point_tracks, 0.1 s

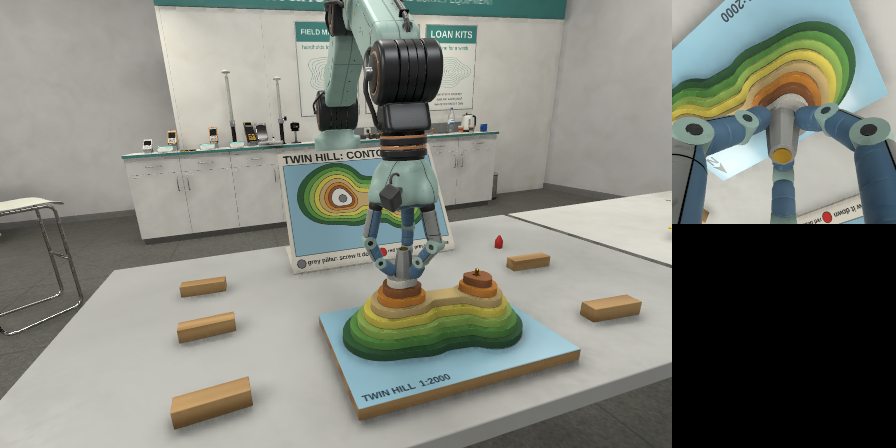R 95 57 475, 5 96 28, -65 -18 74, 22, tips 0 -20 146, 16 9 146, -16 9 145. Base. Camera 1128, -5 -96 -28
0: (402.2, 179.3, 0.441)
1: (414.0, 267.4, 0.459)
2: (390.6, 259.5, 0.490)
3: (0.000, -0.020, 0.146)
4: (0.016, 0.009, 0.146)
5: (-0.016, 0.009, 0.145)
base: (0.000, 0.000, 0.000)

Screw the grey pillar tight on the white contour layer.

0: (402.1, 178.9, 0.442)
1: (406.8, 266.2, 0.463)
2: (397.0, 259.5, 0.488)
3: (0.000, -0.010, 0.142)
4: (0.005, 0.003, 0.140)
5: (-0.008, 0.001, 0.140)
